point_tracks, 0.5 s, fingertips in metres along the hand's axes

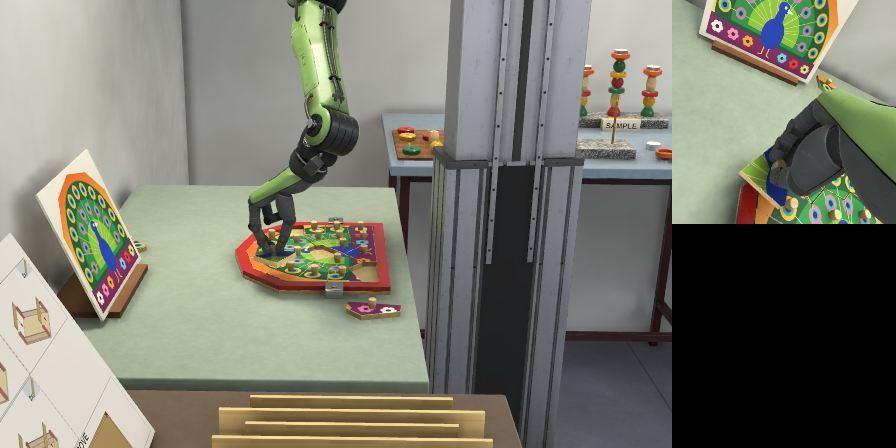R -105 34 1508, 2 95 30, -94 -8 32, 4, tips 15 36 124, 24 55 126, 6 55 125, -11 41 57. Base. Camera 1404, 1 -94 -34
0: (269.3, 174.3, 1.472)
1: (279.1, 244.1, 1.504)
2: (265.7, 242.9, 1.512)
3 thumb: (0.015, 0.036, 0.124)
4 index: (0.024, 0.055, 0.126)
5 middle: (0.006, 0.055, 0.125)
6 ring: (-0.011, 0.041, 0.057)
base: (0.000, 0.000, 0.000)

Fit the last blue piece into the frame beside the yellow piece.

0: (318.7, 157.9, 1.579)
1: (320.2, 223.9, 1.610)
2: (312.9, 221.0, 1.624)
3 thumb: (0.016, 0.042, 0.122)
4 index: (0.023, 0.051, 0.124)
5 middle: (0.006, 0.053, 0.124)
